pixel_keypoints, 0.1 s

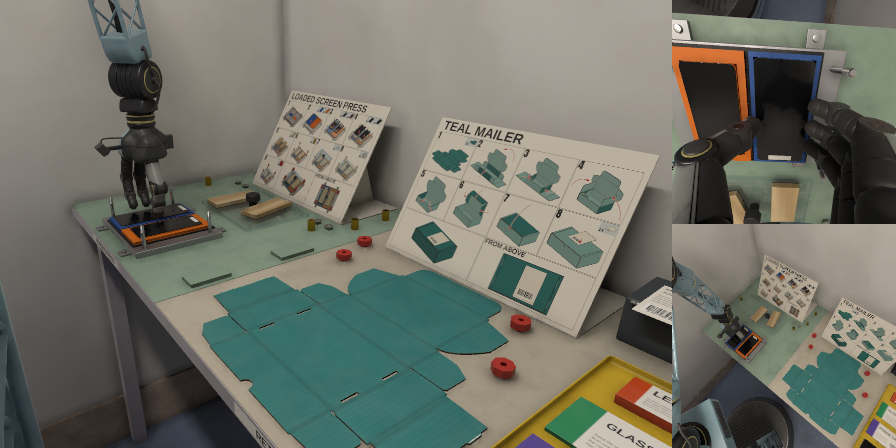R -432 -52 1160, -2 93 37, -62 -30 73, 56, tips 0 -41 176, 30 38 178, 0 38 178, -30 38 178. Base. Camera 435, 1 -93 -37

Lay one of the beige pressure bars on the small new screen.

R319365505330446507320436503t500501500i500500500m500500500r500500500 B500500500
